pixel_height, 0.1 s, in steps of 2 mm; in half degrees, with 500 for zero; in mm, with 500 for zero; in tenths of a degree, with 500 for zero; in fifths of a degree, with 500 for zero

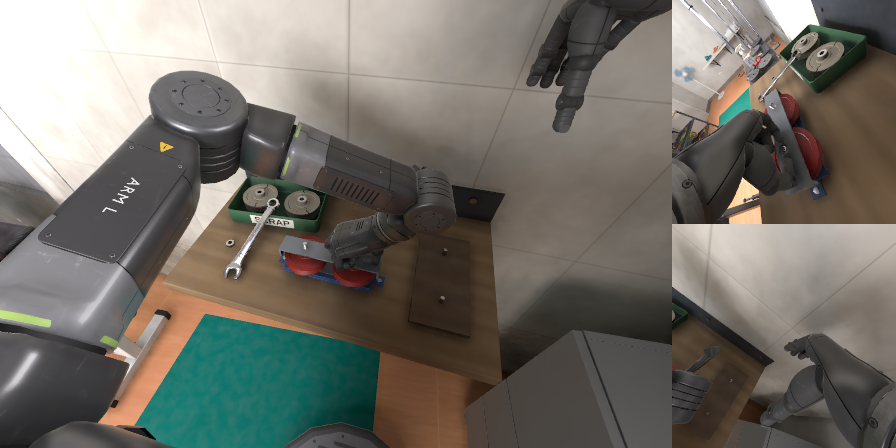R 247 153 342, 0 100 0, 24 0 97, 96, tips 15 -12 123, 21 106 124, 4 106 125, -13 107 122, -28 104 102. L 24 476 342, -1 100 -1, 97 1 -25, 16, tips 17 -25 106, 17 -68 108, 7 -44 74, -10 -40 66, -21 -39 60. Base. Head 14 46. Camera 1416, -2 73 68, 100 2 0

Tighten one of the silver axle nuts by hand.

R549094632500500500500 L352260470500500500500t500500500i500500500m500500500r500500500l500500500 B500500500
